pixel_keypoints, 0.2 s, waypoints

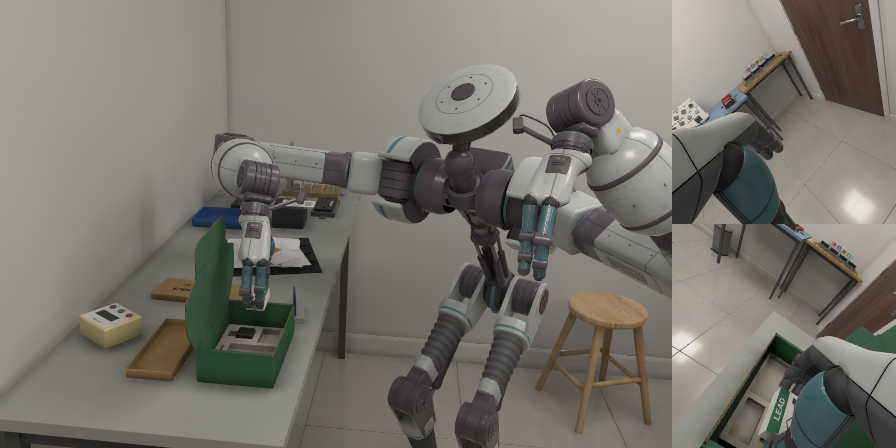R -171 150 1531, -2 90 43, -11 43 -90, 61, tips 22 17 153, 30 99 154, 6 99 154. L 330 46 1113, -3 95 31, 44 -26 86, 119, tips 22 14 152, 30 -130 154, 6 -130 154. Base. Camera 764, 3 -95 -32

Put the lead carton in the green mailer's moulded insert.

R429541501433600497427623506t501508500i500496500m500497499 L709434500 B500500500
